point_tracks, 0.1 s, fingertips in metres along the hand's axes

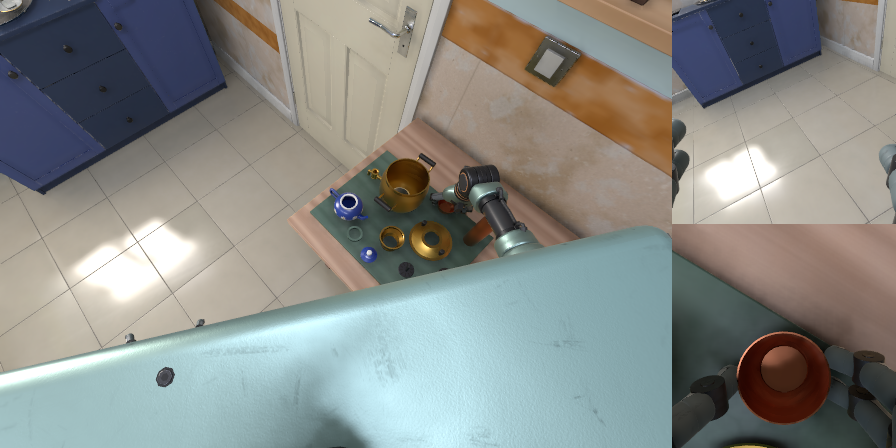R 350 -60 930, 6 18 98, 97 22 -10, 53, tips 0 -36 146, 12 35 147, -12 33 147. L -409 265 718, -40 -57 71, 91 -15 39, 126, tips 0 75 145, 12 -74 147, -12 -74 147. Base. Camera 867, 0 -41 -91
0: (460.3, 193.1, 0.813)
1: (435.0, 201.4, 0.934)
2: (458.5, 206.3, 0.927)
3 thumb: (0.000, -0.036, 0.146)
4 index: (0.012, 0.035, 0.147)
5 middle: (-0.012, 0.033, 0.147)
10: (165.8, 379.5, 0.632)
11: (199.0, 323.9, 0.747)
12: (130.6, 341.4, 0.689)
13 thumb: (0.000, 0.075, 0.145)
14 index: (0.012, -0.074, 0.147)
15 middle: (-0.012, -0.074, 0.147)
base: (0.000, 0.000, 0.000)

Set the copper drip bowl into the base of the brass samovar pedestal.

0: (460.3, 193.1, 0.813)
1: (437.8, 202.0, 0.933)
2: (455.6, 205.7, 0.928)
3 thumb: (0.000, -0.024, 0.143)
4 index: (0.012, 0.027, 0.146)
5 middle: (-0.012, 0.025, 0.145)
10: (165.9, 379.5, 0.632)
11: (199.0, 323.9, 0.747)
12: (130.6, 341.4, 0.689)
